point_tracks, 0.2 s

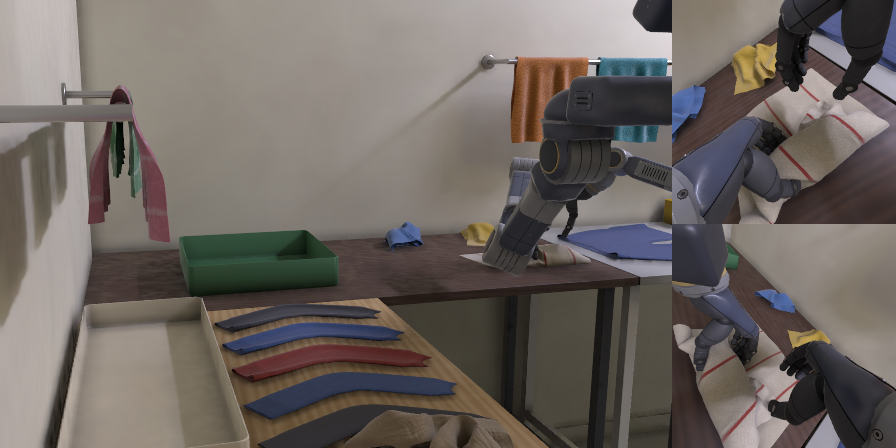R 580 14 1986, -22 97 10, -76 -23 61, 47, tips 15 16 125, 21 78 125, 4 78 125, -13 78 122, -27 82 109. L 496 78 1924, 20 98 -1, 17 -5 -98, 54, tips 15 -13 125, 21 -83 126, 4 -81 126, -12 -77 122, -28 -78 109. Base. Camera 468, 0 -98 -19
0: (564.5, 184.3, 1.974)
1: (565.1, 231.4, 1.966)
2: (541.6, 225.5, 2.006)
3: (0.015, 0.016, 0.125)
4: (0.021, 0.078, 0.125)
5: (0.004, 0.078, 0.125)
6: (-0.013, 0.078, 0.122)
7: (-0.027, 0.082, 0.109)
10: (518.0, 207.7, 1.926)
11: (533.7, 253.2, 1.888)
12: (521.7, 253.4, 1.961)
13: (0.015, -0.013, 0.125)
14: (0.021, -0.083, 0.126)
15: (0.004, -0.081, 0.126)
16: (-0.012, -0.077, 0.122)
17: (-0.028, -0.078, 0.109)
base: (0.000, 0.000, 0.000)

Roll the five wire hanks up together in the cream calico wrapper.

0: (566.4, 184.8, 1.968)
1: (572.8, 234.2, 1.947)
2: (535.1, 223.3, 2.015)
3: (0.015, -0.009, 0.124)
4: (0.021, 0.099, 0.126)
5: (0.004, 0.101, 0.125)
6: (-0.013, 0.098, 0.122)
7: (-0.027, 0.101, 0.104)
10: (518.1, 207.9, 1.925)
11: (533.5, 253.4, 1.889)
12: (521.9, 253.6, 1.959)
13: (0.015, -0.015, 0.125)
14: (0.021, -0.082, 0.126)
15: (0.004, -0.079, 0.125)
16: (-0.012, -0.076, 0.122)
17: (-0.028, -0.079, 0.109)
